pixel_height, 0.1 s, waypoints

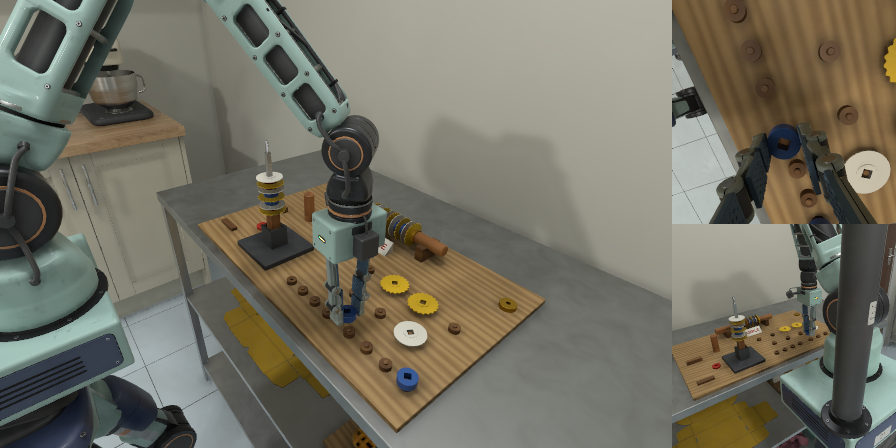R 22 443 485, 0 100 0, 83 0 56, 30. Base. Camera 510, 0 50 86, 100 -1 0

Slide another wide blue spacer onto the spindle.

R331266116499488501490 B500500500
